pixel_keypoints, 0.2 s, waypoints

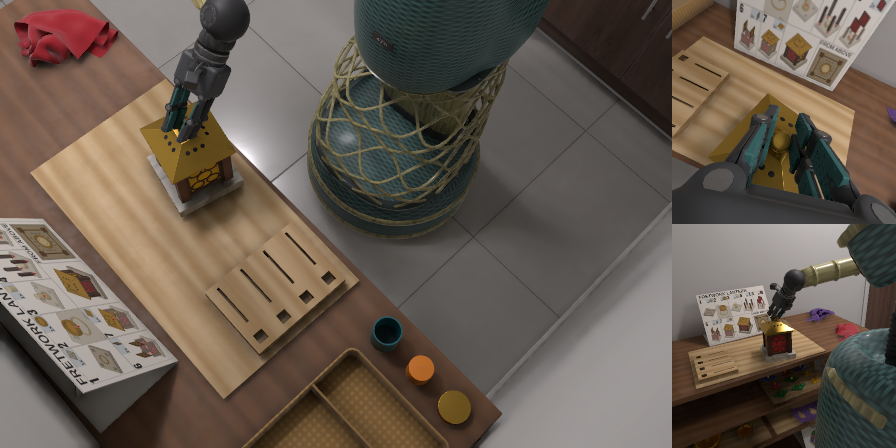R -292 -184 1450, -43 77 48, -81 -56 18, 24. Camera 1506, 6 -38 -92

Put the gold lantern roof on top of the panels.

R367274503353362504340348502
